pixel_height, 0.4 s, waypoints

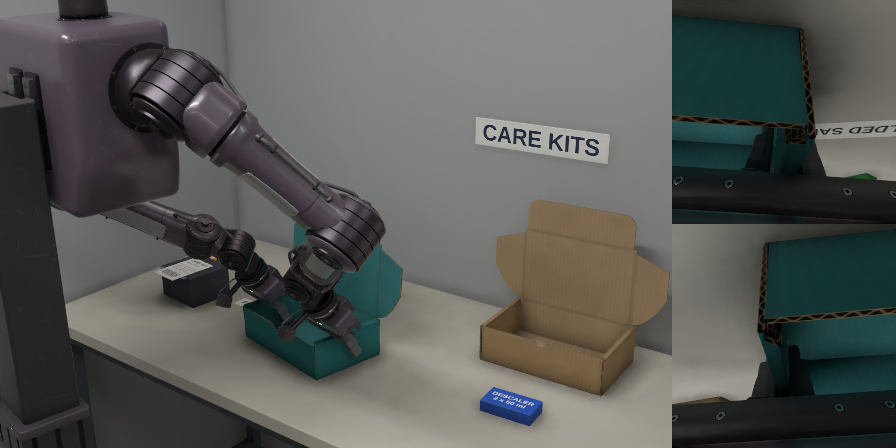R 9 796 1525, 41 86 32, -62 0 78, 9. L -141 809 1713, 38 86 33, -63 -2 78, 20. Base. Camera 832, -1 33 94, 100 3 0

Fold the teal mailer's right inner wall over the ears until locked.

R353361007495499497511 L280319011502500499500 B500500500
